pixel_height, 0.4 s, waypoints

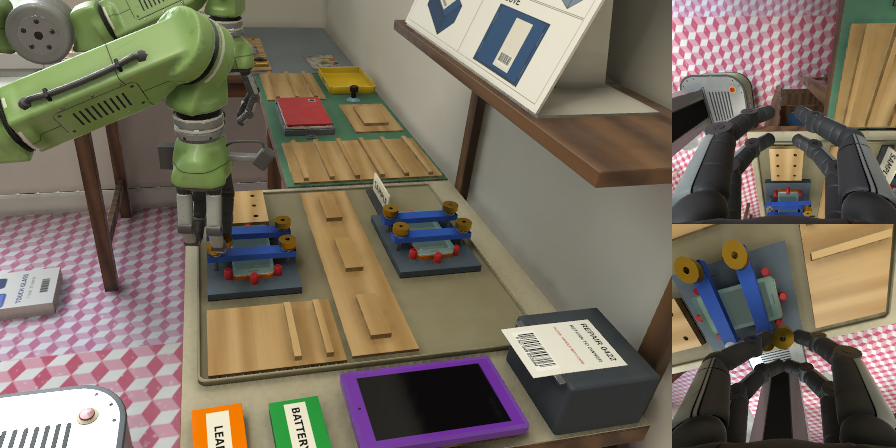R -150 422 645, 2 100 0, -2 0 -100, 20, tips 18 -19 146, 18 17 146, -18 5 142, -18 -6 143. L -181 391 1027, 0 100 0, 99 -1 17, 21, tips 19 19 147, 18 -18 146, -18 -18 146, -18 18 146. Base. Camera 512, 3 52 85, 100 -5 0

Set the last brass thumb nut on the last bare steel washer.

R202218078499433499485t500514495i500479491m500492496r500508497 L230115121500500500500t500500500i500500500m500500500r500500500 B500500500
